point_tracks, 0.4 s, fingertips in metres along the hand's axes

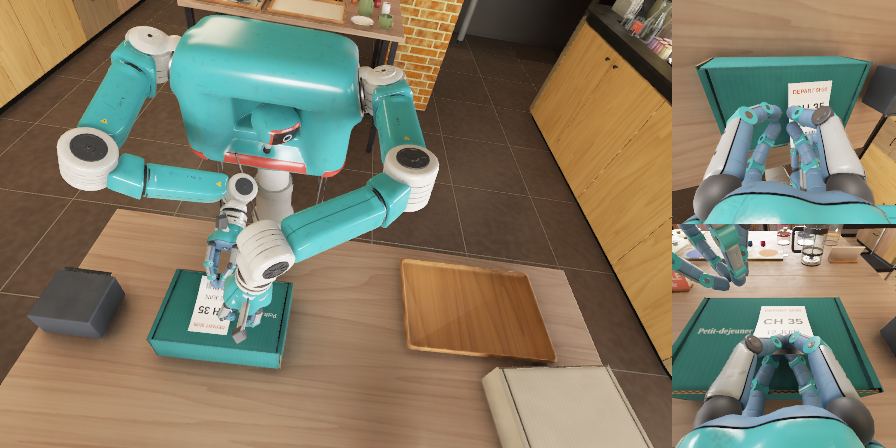R -247 124 757, -11 94 -34, -76 14 63, 0, tips 0 -6 122, 6 0 123, 0 6 122, -6 0 122. L -184 165 678, -38 59 71, -68 34 -65, 14, tips 0 13 123, 13 0 123, 0 -14 123, -13 0 123. Base. Camera 1636, 13 -65 -75
0: (229.8, 228.2, 0.797)
1: (220.7, 281.6, 0.750)
2: (215.4, 281.9, 0.763)
3 thumb: (0.000, -0.006, 0.122)
4 index: (0.006, 0.000, 0.123)
5 middle: (0.000, 0.006, 0.122)
6 ring: (-0.006, 0.000, 0.122)
10: (251.3, 280.1, 0.593)
11: (229.9, 315.2, 0.667)
12: (245.4, 306.2, 0.689)
13 thumb: (0.000, 0.013, 0.123)
14 index: (0.013, 0.000, 0.123)
15 middle: (0.000, -0.014, 0.123)
16 ring: (-0.013, 0.000, 0.123)
base: (0.000, 0.000, 0.000)

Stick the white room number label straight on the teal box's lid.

0: (230.7, 229.6, 0.804)
1: (221.8, 282.7, 0.758)
2: (216.5, 283.0, 0.770)
3 thumb: (0.001, 0.009, 0.111)
4 index: (-0.019, -0.001, 0.104)
5 middle: (0.002, -0.017, 0.105)
6 ring: (0.016, -0.001, 0.106)
10: (222.7, 284.7, 0.607)
11: (204.9, 318.6, 0.681)
12: (220.7, 309.8, 0.703)
14 index: (0.014, 0.000, 0.123)
15 middle: (0.000, -0.013, 0.123)
16 ring: (-0.014, 0.000, 0.123)
